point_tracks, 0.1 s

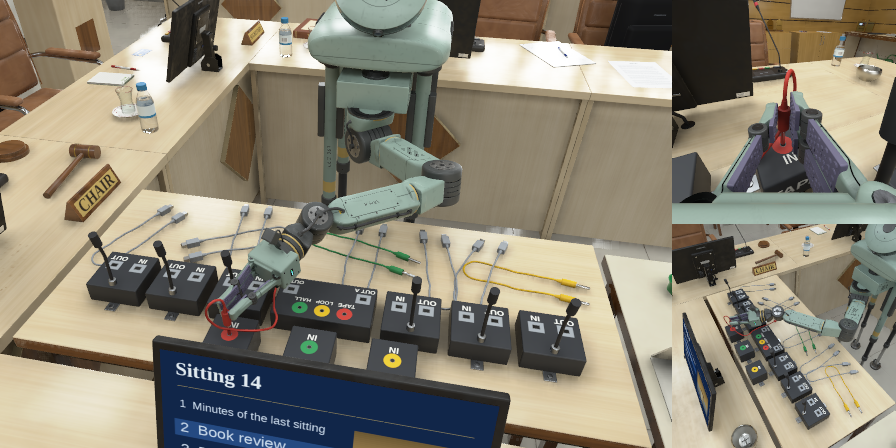R -186 148 979, -57 61 -55, -82 -37 44, 13. Base. Camera 827, 1 -80 -60
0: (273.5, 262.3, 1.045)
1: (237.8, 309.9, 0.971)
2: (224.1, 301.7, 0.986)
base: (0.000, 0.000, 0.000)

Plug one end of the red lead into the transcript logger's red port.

0: (273.8, 264.7, 1.048)
1: (235.4, 310.4, 0.978)
2: (227.2, 305.5, 0.986)
